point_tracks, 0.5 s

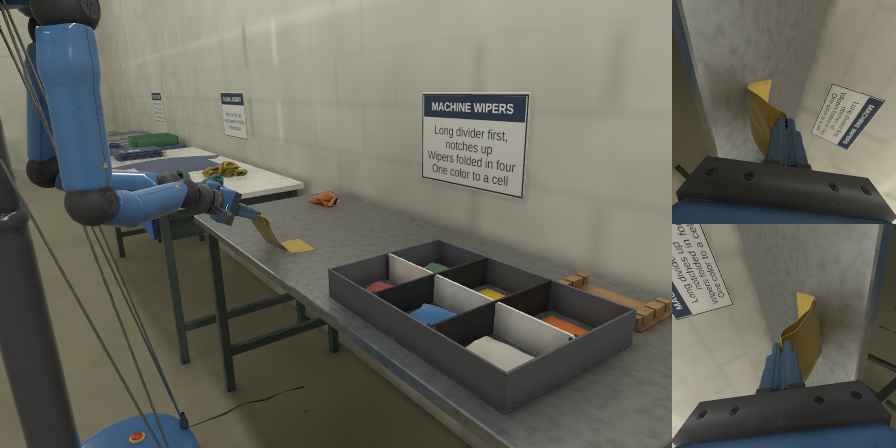R -237 -28 1425, 72 23 65, -34 94 5, 3. L -291 -49 1508, 87 29 40, 33 -94 -4, 2. Base. Camera 512, -5 -96 -29
0: (217.7, 203.0, 1.347)
1: (255.1, 209.9, 1.425)
2: (252.6, 217.2, 1.426)
10: (203.0, 195.0, 1.460)
11: (242.1, 203.7, 1.508)
12: (239.9, 210.4, 1.508)
base: (0.000, 0.000, 0.000)

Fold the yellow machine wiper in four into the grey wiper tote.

0: (220.5, 174.5, 1.329)
1: (256.4, 188.7, 1.407)
2: (253.3, 194.9, 1.406)
10: (205.3, 168.8, 1.443)
11: (243.2, 183.8, 1.490)
12: (240.3, 189.7, 1.489)
